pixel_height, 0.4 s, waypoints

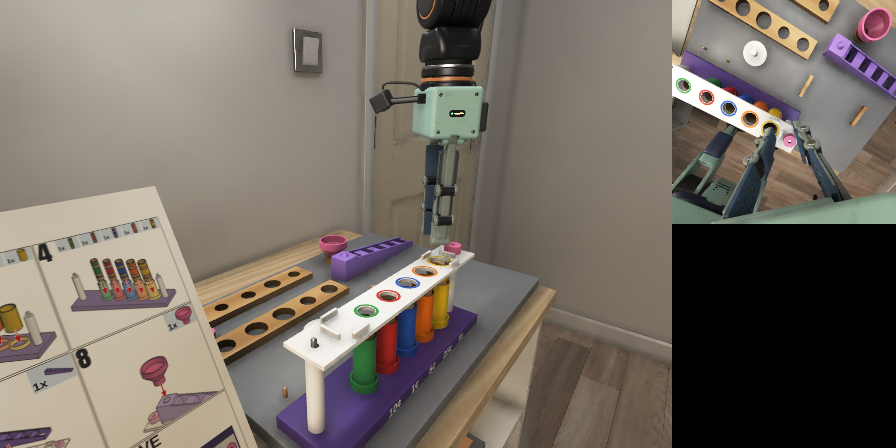R 139 171 505, 0 100 0, -4 1 100, 32. Base. Camera 345, 0 32 95, 100 1 0

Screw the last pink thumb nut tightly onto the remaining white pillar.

R364240154500420501504 B499500500
